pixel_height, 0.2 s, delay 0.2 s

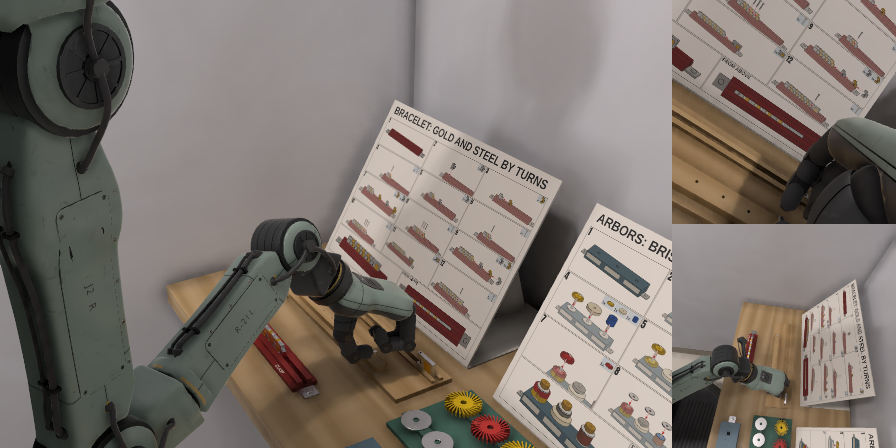R 48 728 1020, 6 100 3, 91 -7 40, 3, tips 22 40 129, 24 72 131, 8 52 89, -13 48 79. Camera 756, -1 45 89, 100 2 0

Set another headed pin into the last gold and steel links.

R377355027500500500497t500504500i500492500m500500500r500500500
